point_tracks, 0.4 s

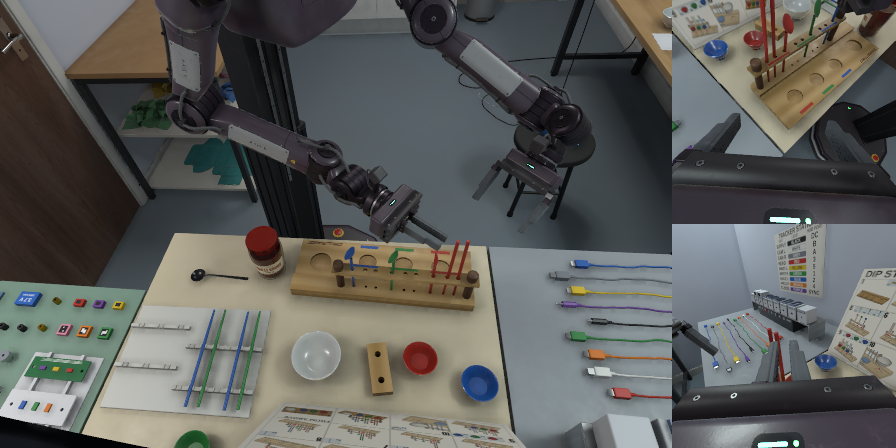R 191 29 757, 77 52 -36, -64 64 -43, 13. L 349 -28 860, -51 80 32, -58 -60 55, 110. Base. Camera 831, -9 -63 -77
0: (384.6, 205.7, 0.800)
1: (441.6, 232.6, 0.764)
2: (432.3, 244.2, 0.749)
10: (537.4, 162.1, 0.821)
11: (475.7, 192.7, 0.896)
12: (524.9, 228.3, 0.824)
base: (0.000, 0.000, 0.000)

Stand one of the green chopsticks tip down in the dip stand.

0: (356.6, 209.9, 0.763)
1: (409.5, 248.5, 0.744)
2: (396.3, 261.4, 0.733)
10: (537.2, 162.1, 0.820)
11: (475.5, 192.7, 0.895)
12: (524.7, 228.3, 0.823)
